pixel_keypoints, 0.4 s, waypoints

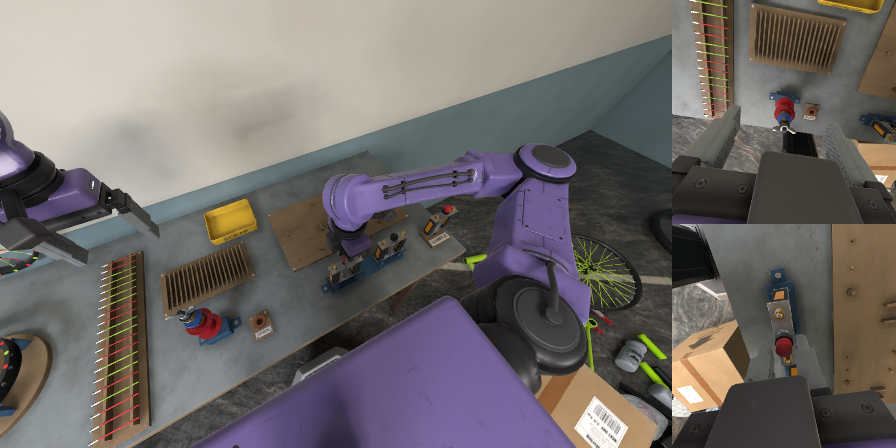R 26 80 545, 1 59 81, -48 -70 52, 27. L -357 30 364, 0 58 82, 89 -37 26, 94. Base. Head -27 55. Camera 626, 0 -58 -82

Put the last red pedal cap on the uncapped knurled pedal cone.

R512498478516556478504529486 L201449501 B500500500
